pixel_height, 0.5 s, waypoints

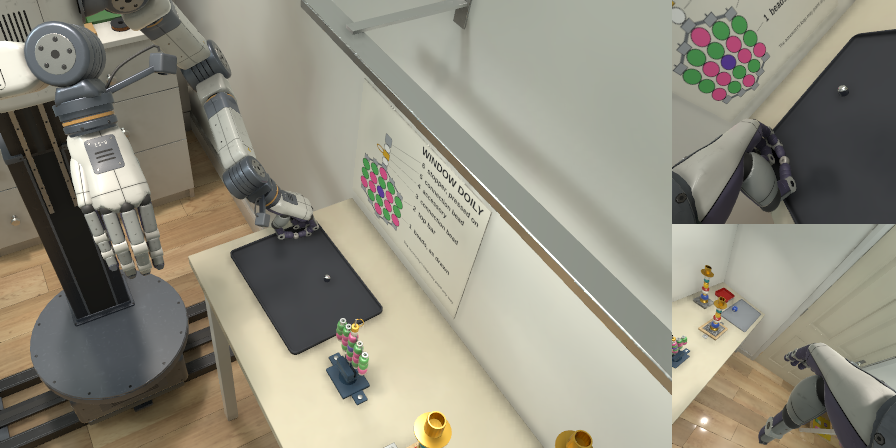R -216 601 523, 0 100 0, 47 0 -88, 96, tips 15 -12 123, 21 106 124, 4 106 125, -13 107 122, -28 104 102. L -32 1093 946, 0 100 0, -97 0 -24, 2, tips 18 -34 105, 19 -58 107, 6 -44 70, -10 -40 62, -21 -40 56. Camera 1095, 4 74 67, 100 -6 0

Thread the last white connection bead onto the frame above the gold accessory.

R138229493 L299235051500500500499t500495498i501506498m500500496r500499495l500500497
